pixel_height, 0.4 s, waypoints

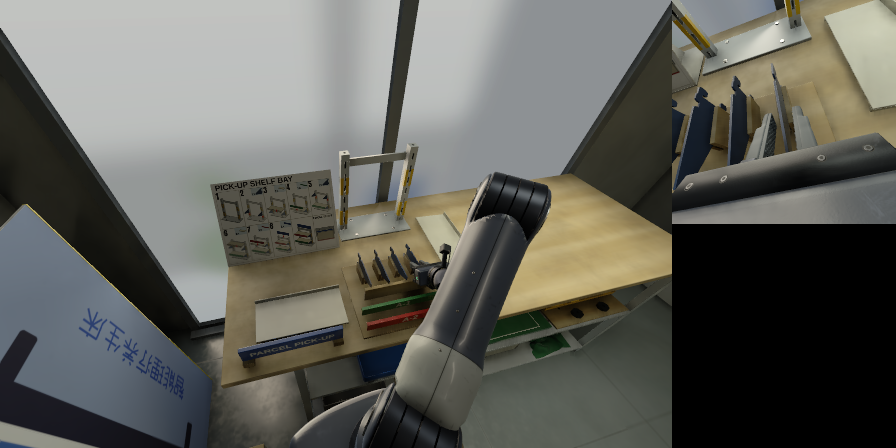R 274 721 589, -19 57 80, 97 0 23, 24. Base. Camera 783, 0 67 74, 100 0 0

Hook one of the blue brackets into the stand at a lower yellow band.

R415264056500500500500
